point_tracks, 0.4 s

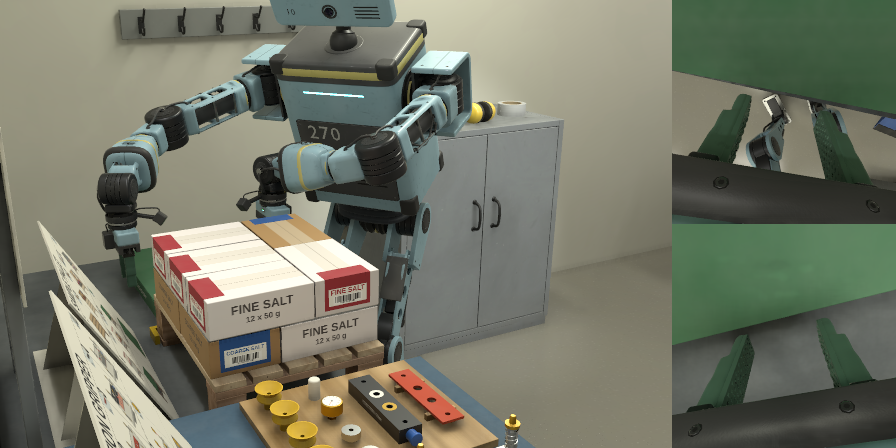R -472 120 1720, 3 95 31, 44 27 -86, 55. L -157 65 1873, -2 95 30, -44 -27 85, 55. Base. Camera 1453, -1 -95 -31
0: (121.8, 225.7, 1.682)
1: (124.7, 270.3, 1.752)
2: (131.3, 281.1, 1.687)
10: (271.5, 202.8, 1.837)
11: (266.3, 244.7, 1.905)
12: (277.6, 254.0, 1.841)
base: (0.000, 0.000, 0.000)

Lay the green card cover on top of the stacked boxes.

0: (129.2, 227.8, 1.691)
1: (131.7, 272.2, 1.761)
2: (138.6, 283.0, 1.696)
10: (265.4, 206.7, 1.833)
11: (260.3, 248.6, 1.900)
12: (271.4, 258.0, 1.836)
